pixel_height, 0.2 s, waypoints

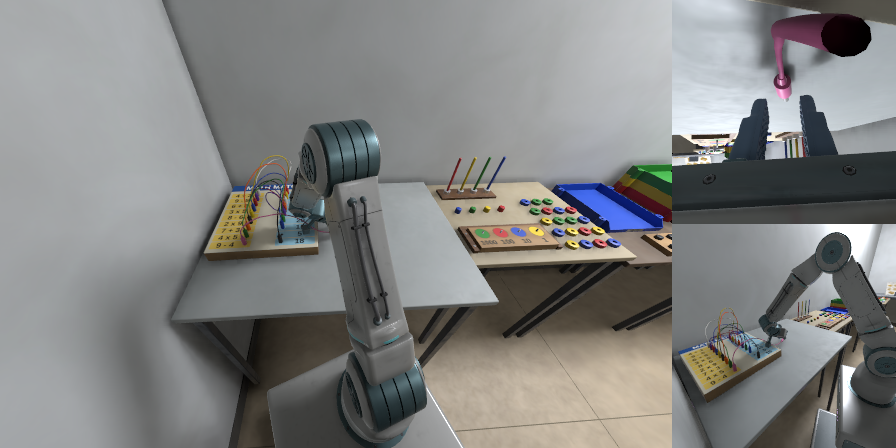R 51 554 595, 68 67 31, -42 0 91, 26. Base. Head -23 43. Camera 587, 0 68 73, 100 0 0

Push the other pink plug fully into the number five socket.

R349226021500500500500 B500500500
